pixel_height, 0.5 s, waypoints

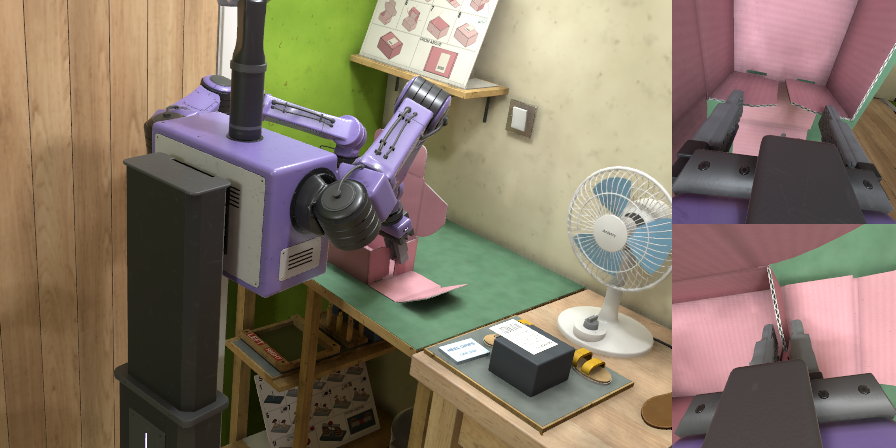R 231 802 1769, 31 91 29, 67 0 -74, 18. L 83 760 1920, -1 100 -1, -76 -2 -64, 88. Base. Camera 864, 4 38 92, 100 -10 0

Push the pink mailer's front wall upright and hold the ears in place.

R413235138491500515503 L338215087502500499487 B500500500
